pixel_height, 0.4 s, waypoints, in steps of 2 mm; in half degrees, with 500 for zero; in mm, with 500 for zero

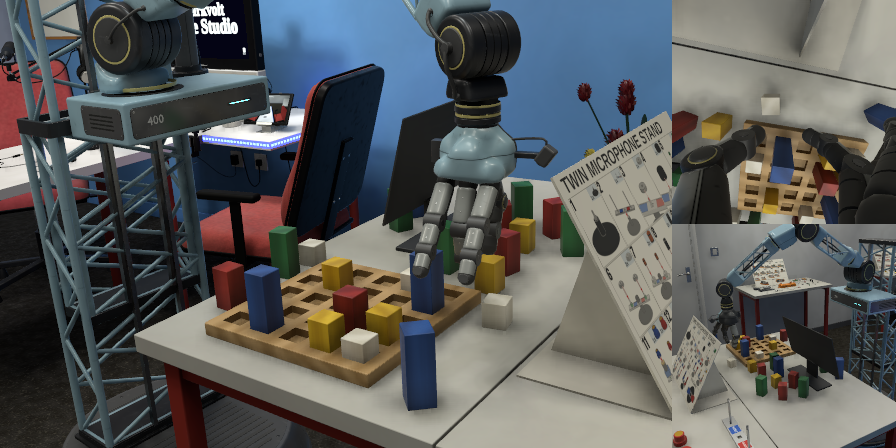R 171 379 1001, -1 100 0, -50 -1 -86, 49, tips 0 -37 176, 30 124 157, 0 35 178, -30 125 156. Camera 1302, -2 31 95, 100 7 0

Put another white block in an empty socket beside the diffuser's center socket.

R501277437501496499500t500500500i500500500m500500500r500500501
